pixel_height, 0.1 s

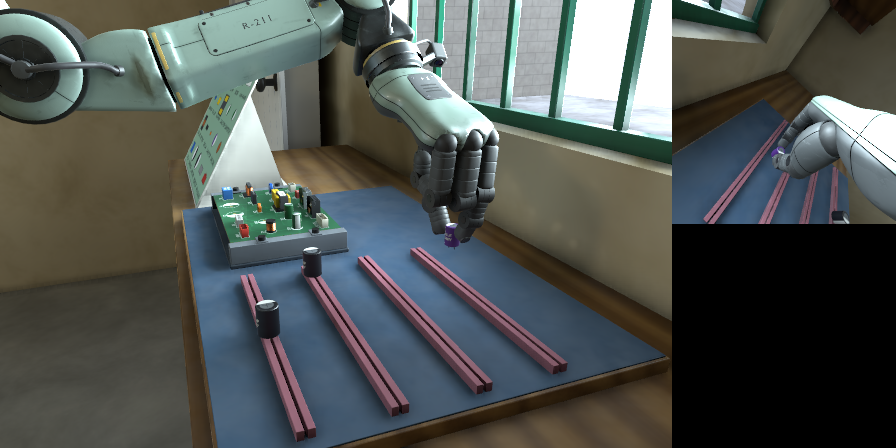R 120 188 502, 4 100 -5, 51 -7 -86, 2, tips 20 41 148, 22 72 150, 8 53 78, -13 50 70. Base. Camera 291, -1 35 94, 100 2 0

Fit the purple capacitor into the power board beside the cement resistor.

R433214107500477500498t501505499i500495498m500500500r500500500
